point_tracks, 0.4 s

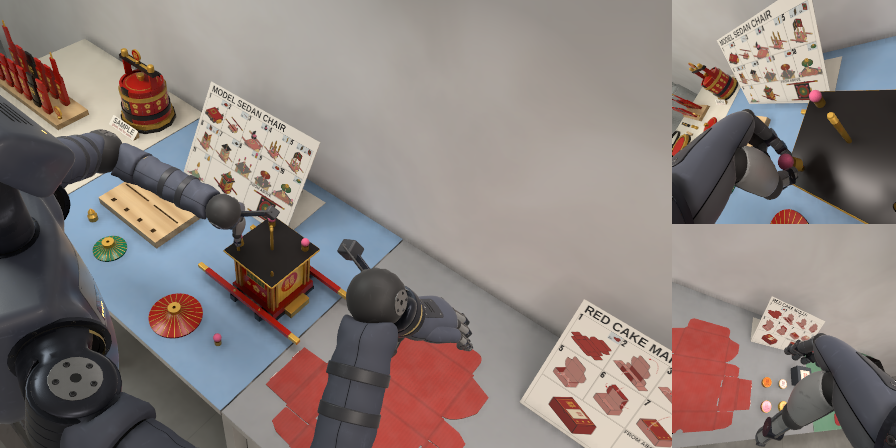R 124 182 941, -6 68 73, 89 -29 34, 96, tips 15 -12 123, 21 106 124, 4 106 125, -13 107 122, -28 104 102. L -238 31 1518, -5 69 72, 7 73 -68, 5, tips 15 -31 124, 16 -56 125, 6 -45 63, -10 -43 56, -22 -42 51. Camera 1353, 6 -68 -73
0: (430.9, 295.9, 0.854)
1: (384.2, 357.5, 0.922)
2: (449.4, 329.8, 0.961)
3: (0.015, -0.012, 0.123)
4: (0.021, 0.106, 0.124)
5: (0.004, 0.106, 0.125)
6: (-0.013, 0.107, 0.122)
7: (-0.028, 0.104, 0.102)
10: (234.0, 200.5, 1.431)
11: (236.9, 239.5, 1.509)
12: (237.3, 232.0, 1.526)
13: (0.015, -0.031, 0.124)
14: (0.016, -0.056, 0.125)
15: (0.006, -0.045, 0.063)
16: (-0.010, -0.043, 0.056)
17: (-0.022, -0.042, 0.051)

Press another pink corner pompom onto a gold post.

0: (430.7, 295.7, 0.854)
1: (384.0, 357.3, 0.921)
2: (449.2, 329.7, 0.961)
10: (233.7, 204.2, 1.437)
11: (236.7, 242.2, 1.517)
12: (237.0, 236.1, 1.531)
13: (0.019, -0.060, 0.112)
14: (0.021, -0.028, 0.110)
16: (-0.010, -0.044, 0.055)
17: (-0.021, -0.042, 0.051)
